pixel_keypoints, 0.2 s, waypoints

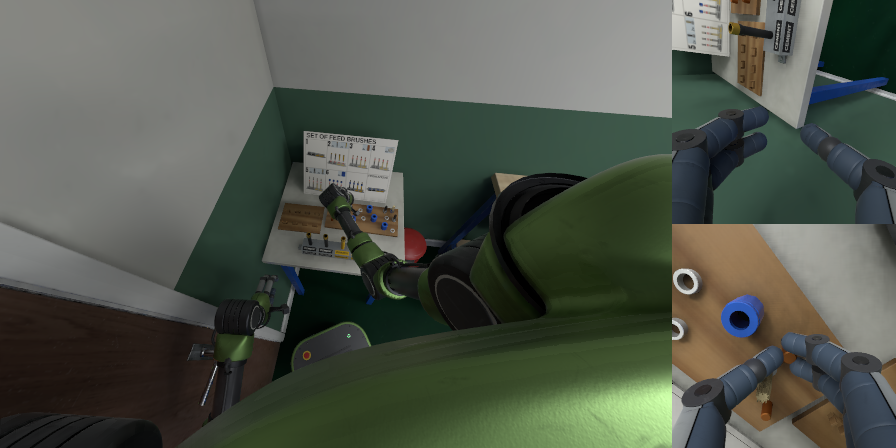R 34 -32 1030, 0 50 87, -67 64 -37, 1, tips 0 -9 146, 12 7 146, -12 11 147. L -207 201 728, 5 -31 95, -4 95 31, 26, tips 0 22 145, 12 -21 147, -12 -21 147. Base. Head -22 60. Camera 924, 0 -50 -87

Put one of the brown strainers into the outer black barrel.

R506458451506482454504484458t500502499i500499500m500497499 L422628500436602502435580498t500500500i500500500m500500500 B500500500 E501499
